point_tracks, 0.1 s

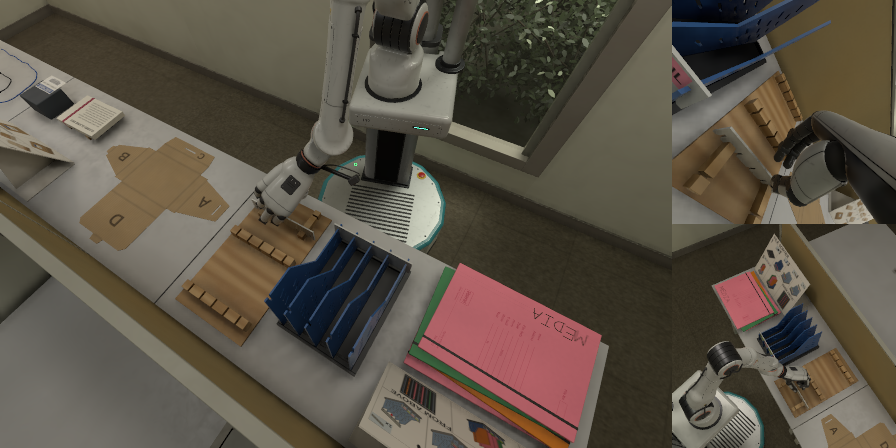R -164 -45 931, -37 16 91, -55 75 -36, 20, tips 21 45 177, 34 87 178, 9 87 178, -14 57 94, -30 55 84. Base. Camera 874, -5 -50 -86
0: (287.4, 197.7, 0.822)
1: (281.5, 202.1, 0.938)
2: (272.8, 212.5, 0.924)
3: (0.021, 0.045, 0.177)
4: (0.034, 0.087, 0.178)
5: (0.009, 0.087, 0.178)
6: (-0.014, 0.057, 0.094)
7: (-0.030, 0.055, 0.084)
base: (0.000, 0.000, 0.000)

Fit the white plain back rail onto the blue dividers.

0: (287.9, 195.8, 0.831)
1: (281.5, 202.8, 0.947)
2: (273.1, 213.1, 0.931)
